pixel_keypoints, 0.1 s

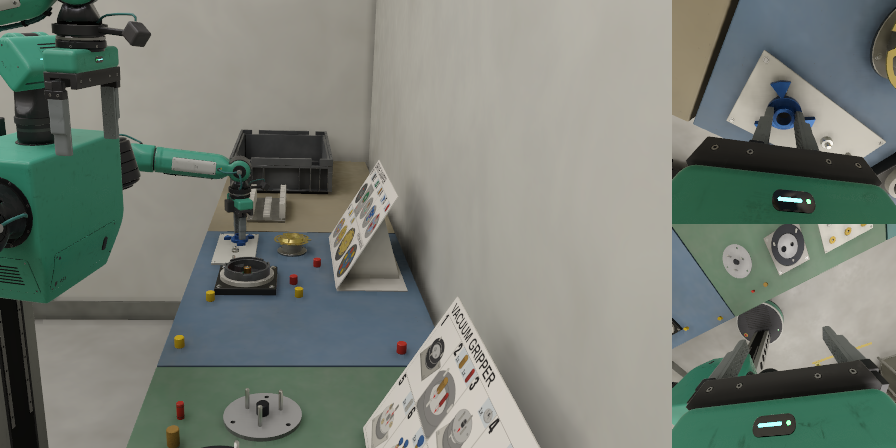R -340 -118 951, -3 95 31, -21 30 -93, 110. L -301 31 2166, -4 95 30, 47 28 -84, 30. Base. Camera 743, 3 -95 -31

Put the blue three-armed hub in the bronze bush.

R247237500278358500227384500 L404451498405508504403505492 B500500500
